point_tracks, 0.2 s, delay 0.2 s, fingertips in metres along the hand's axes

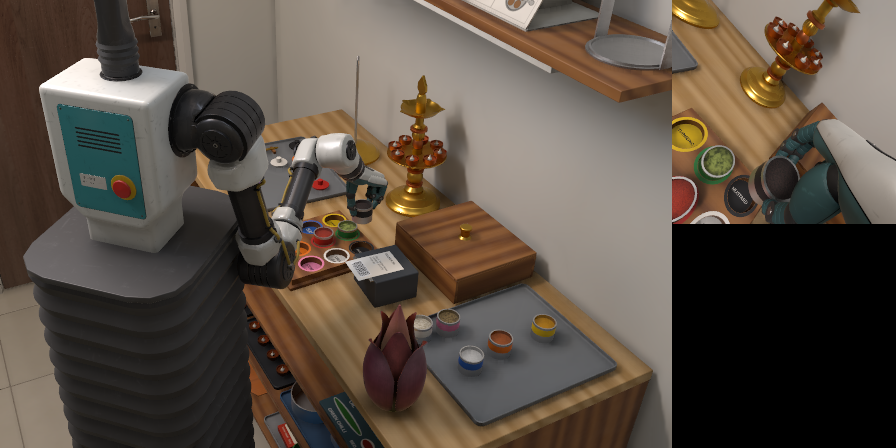R 65 -42 1838, -2 83 56, 72 -37 58, 43, tips 16 17 124, 24 75 126, 7 74 125, -10 43 56, -22 42 51. Base. Camera 1924, 2 -83 -56
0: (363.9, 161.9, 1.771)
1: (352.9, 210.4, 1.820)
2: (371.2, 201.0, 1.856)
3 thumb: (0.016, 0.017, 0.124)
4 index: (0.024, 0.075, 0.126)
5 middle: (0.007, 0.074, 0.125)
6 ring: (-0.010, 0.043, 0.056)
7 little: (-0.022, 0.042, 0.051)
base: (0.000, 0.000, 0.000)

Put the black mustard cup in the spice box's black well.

0: (364.1, 168.5, 1.779)
1: (355.2, 215.5, 1.832)
2: (369.2, 208.2, 1.860)
3 thumb: (0.017, 0.039, 0.120)
4 index: (0.023, 0.063, 0.123)
5 middle: (0.006, 0.064, 0.122)
7 little: (-0.021, 0.042, 0.051)
